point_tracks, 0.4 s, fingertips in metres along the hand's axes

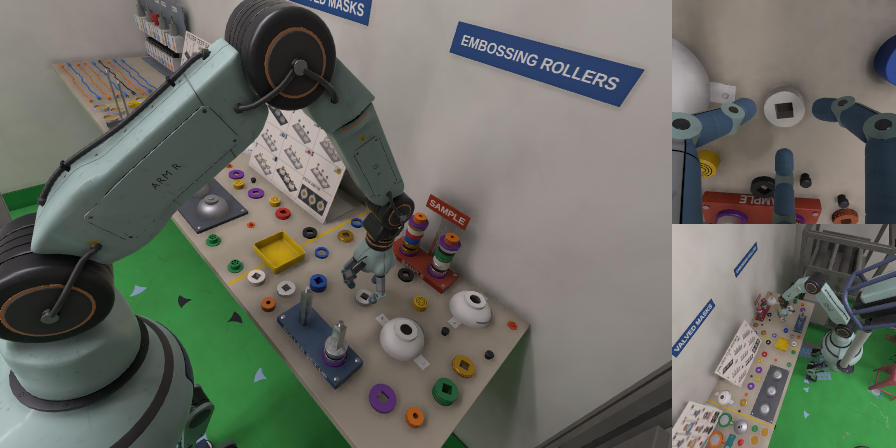R 74 152 800, -11 76 64, -32 -64 70, 54, tips 0 -35 147, 30 18 147, -30 18 147. Base. Camera 678, 11 -76 -65
0: (375.3, 250.8, 0.723)
1: (372.0, 298.1, 0.774)
2: (360.2, 274.4, 0.826)
3 thumb: (0.000, -0.035, 0.147)
4 index: (0.030, 0.018, 0.147)
5 middle: (-0.030, 0.018, 0.147)
base: (0.000, 0.000, 0.000)

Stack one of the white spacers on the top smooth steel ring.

0: (373.8, 254.4, 0.729)
1: (370.9, 301.0, 0.780)
2: (359.2, 277.1, 0.832)
4 index: (0.031, 0.018, 0.147)
5 middle: (-0.031, 0.018, 0.147)
